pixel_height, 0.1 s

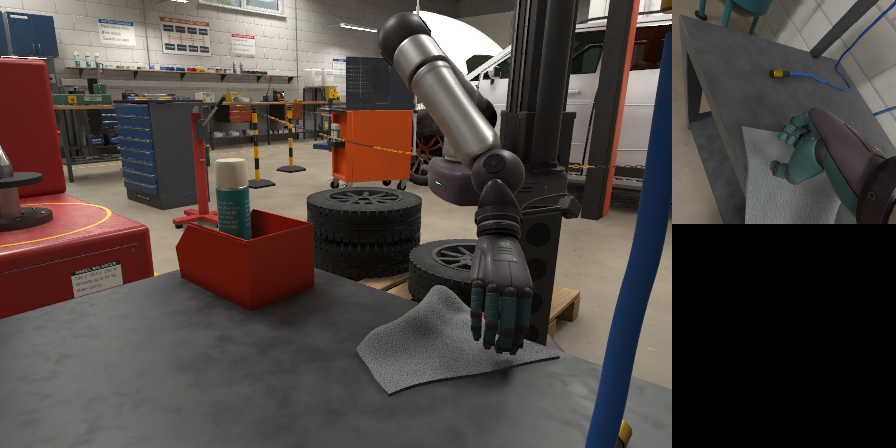R 235 320 590, -4 100 1, -15 0 -99, 34, tips 15 22 125, 21 71 125, 4 72 126, -12 72 121, -28 74 109. Camera 346, 0 26 97, 100 0 0

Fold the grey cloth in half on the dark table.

R505342012500500500501t500500500i500500500m500500500r500500500l500500500
